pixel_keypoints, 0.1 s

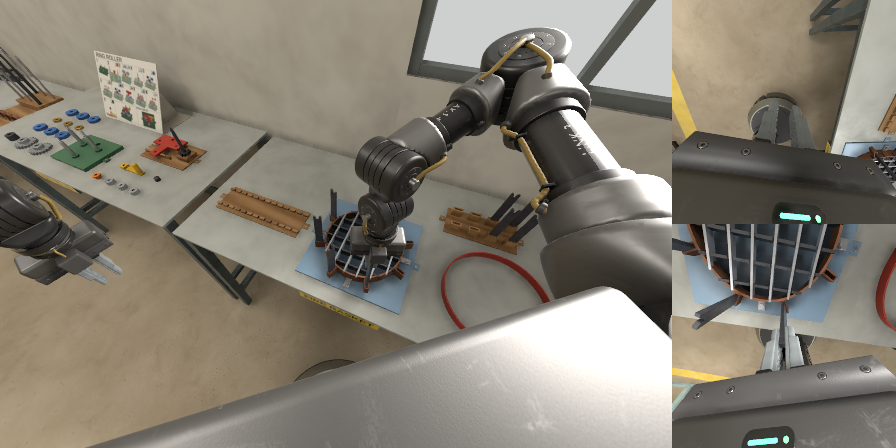R 87 94 578, 0 60 80, 100 2 -2, 6. L -493 108 508, 0 60 80, 63 -62 47, 18. Base. Head -15 53. Camera 693, 0 -60 -80

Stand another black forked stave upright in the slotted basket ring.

R541517507531556506538557506 L220528500
